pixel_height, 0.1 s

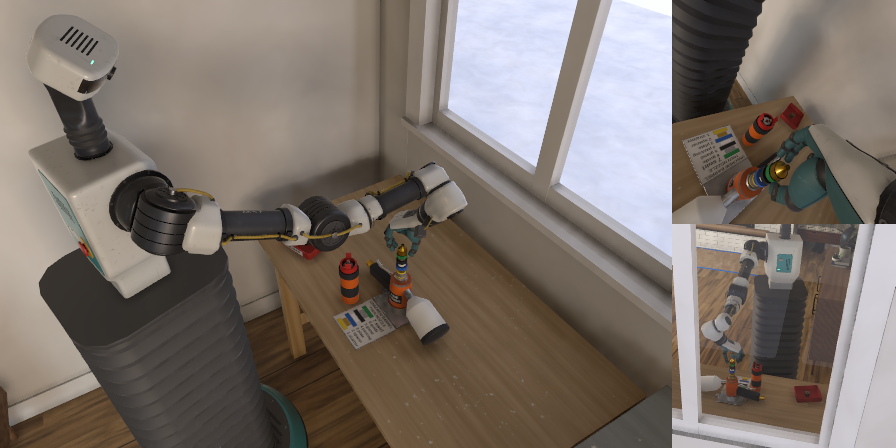R 126 973 987, 0 100 0, -83 0 56, 36, tips 15 21 124, 23 72 126, 6 73 125, -10 40 66, -21 39 59. Base. Camera 1213, -3 66 75, 100 5 0

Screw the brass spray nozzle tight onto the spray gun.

R402248240500501500496t500502500i500496499m500497500r500500500l500500500 B500500500
